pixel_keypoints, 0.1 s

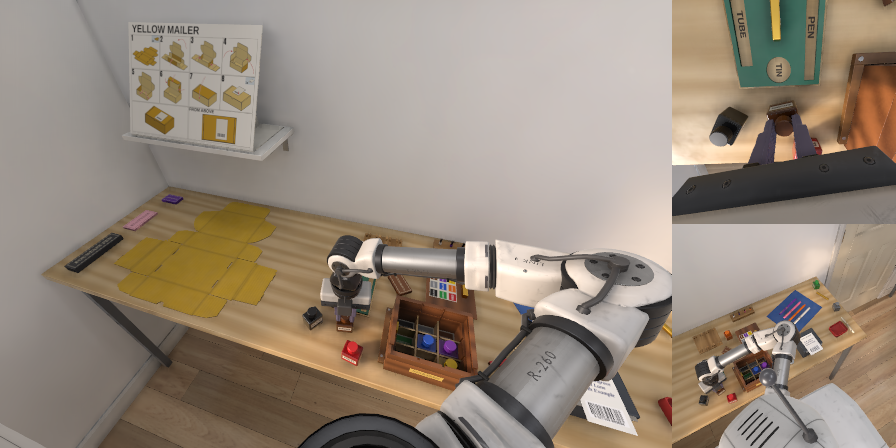R 24 233 652, 1 76 65, 99 6 -8, 23. Base. Camera 655, 0 -76 -65

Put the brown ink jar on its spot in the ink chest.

R509590492504632491513633494 B500500500
